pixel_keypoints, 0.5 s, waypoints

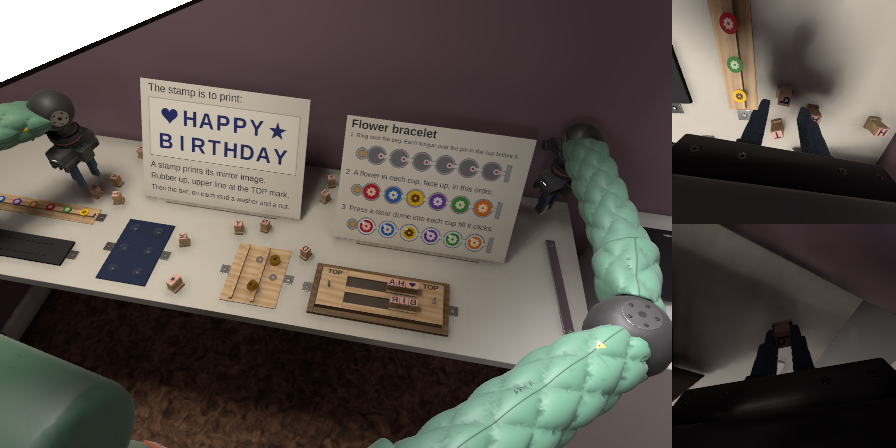R 531 -47 1182, -4 63 78, 89 -33 31, 17. L -626 -118 1174, -3 63 78, 36 -72 60, 36. Camera 1724, 3 -63 -78

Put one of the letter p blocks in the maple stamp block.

R737441430712492440719492432 L234375500261418500246440500
